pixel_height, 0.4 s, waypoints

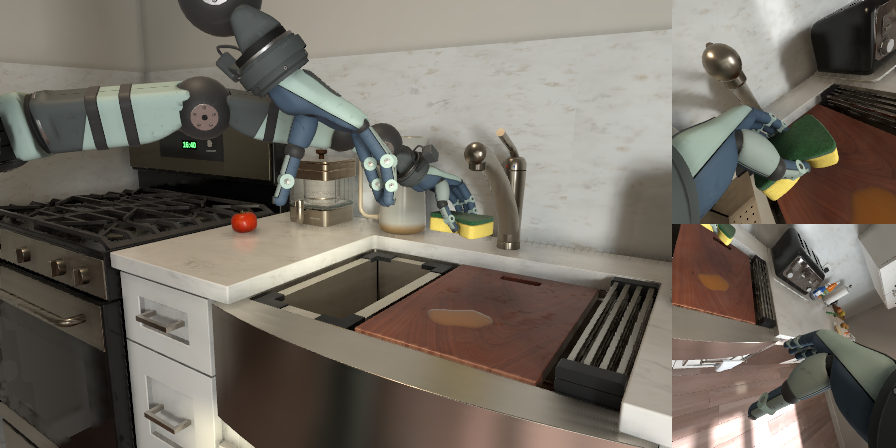R -4 76 482, 0 100 0, 99 0 15, 81, tips 13 -10 103, 18 89 104, 3 90 105, -11 90 102. L 225 184 875, 41 88 -22, -71 16 -68, 40, tips 13 -10 105, 18 -62 106, 3 -62 106, -11 -63 103. Camera 557, 0 21 98, 100 0 0

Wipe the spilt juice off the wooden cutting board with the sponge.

R331193481500500500500 L461219374500500500485t499491499i500505499m500502500r500502500
